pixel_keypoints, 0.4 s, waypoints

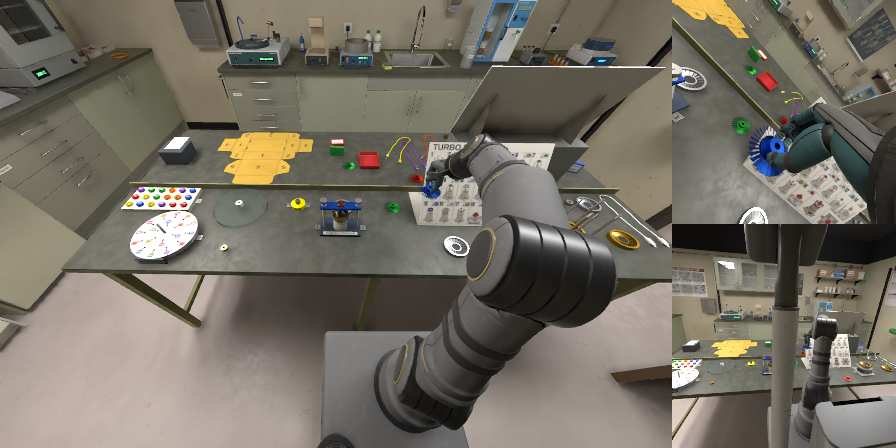R 281 -111 661, 0 60 80, 1 -80 60, 17, tips 13 23 104, 18 54 105, 4 51 105. Base. Head 0 50. Camera 688, 0 -64 -77

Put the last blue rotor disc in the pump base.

R610391501595446507593439494t501505499i499497499m499500500 B497377501
